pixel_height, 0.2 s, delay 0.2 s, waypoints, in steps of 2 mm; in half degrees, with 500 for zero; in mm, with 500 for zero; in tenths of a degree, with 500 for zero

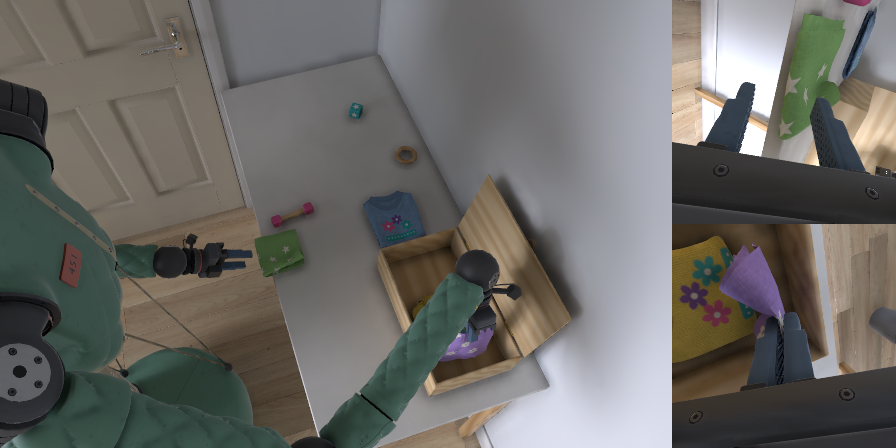R 304 1204 415, 10 94 -33, 28 -34 -90, 3. L -265 1363 690, 84 47 26, 45 -88 13, 48. Base. Camera 2155, -1 86 51, 100 1 0

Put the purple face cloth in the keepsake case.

R469336468500500500502 L244259396 B500500500
